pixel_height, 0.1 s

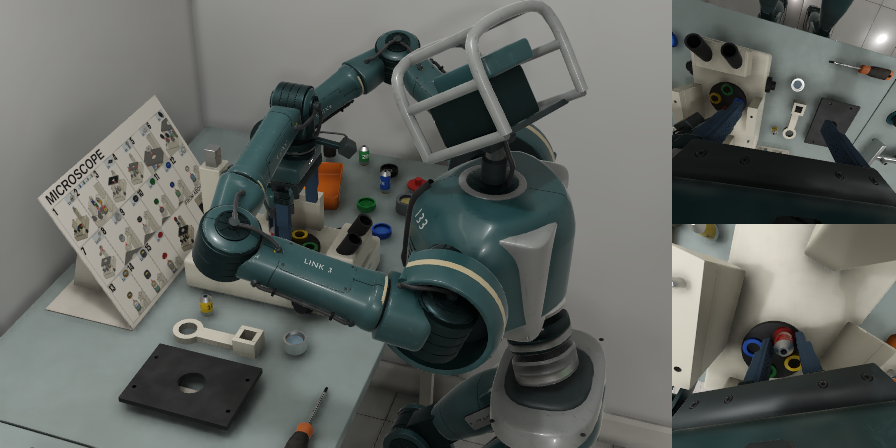R -130 1057 1518, 0 100 0, -31 0 95, 33. L -75 893 1336, 0 100 0, -34 0 -94, 110. Base. Camera 1161, -1 56 83, 100 1 0

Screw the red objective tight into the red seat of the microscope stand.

R276231103500495500500 B500500500
